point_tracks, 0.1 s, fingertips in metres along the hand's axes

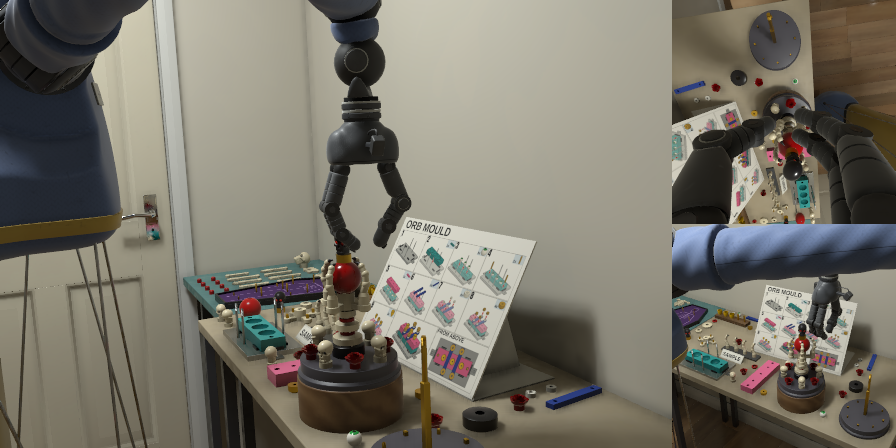R 46 18 1108, 4 99 14, -98 7 -19, 23, tips 0 -24 176, 15 22 178, -15 22 178. Base. Camera 505, -5 -99 -15
0: (362.0, 157.0, 1.091)
1: (378.1, 233.5, 1.112)
2: (351.1, 235.4, 1.104)
3 thumb: (0.000, -0.024, 0.176)
4 index: (0.015, 0.022, 0.178)
5 middle: (-0.015, 0.022, 0.178)
base: (0.000, 0.000, 0.000)

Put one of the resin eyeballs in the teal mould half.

0: (357.4, 190.4, 1.077)
1: (374.5, 267.3, 1.097)
2: (347.0, 269.7, 1.089)
